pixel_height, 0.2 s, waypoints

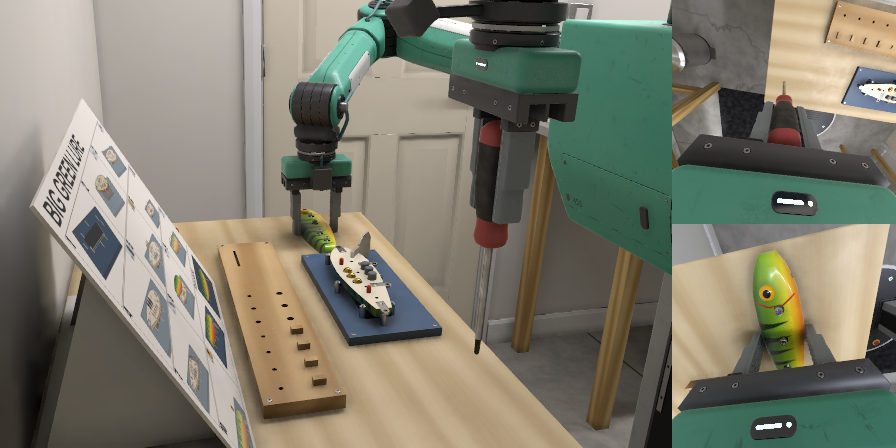R -23 389 1062, 1 100 0, 96 0 26, 54. L 133 157 501, 1 100 0, -26 0 96, 29. Base. Camera 387, 1 34 94, 100 -3 0

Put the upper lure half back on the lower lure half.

R314220007500500500490 L494199230500500500490 B500500500
